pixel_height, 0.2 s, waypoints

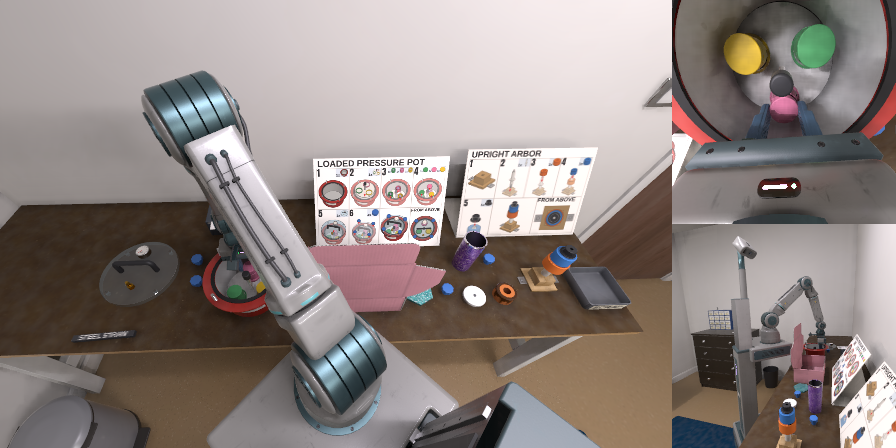R -253 753 459, -1 100 0, -99 -1 -16, 39. Base. Head -47 50. Camera 821, 1 77 64, 100 -1 0

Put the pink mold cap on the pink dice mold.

R249266061500500500490 B500500500
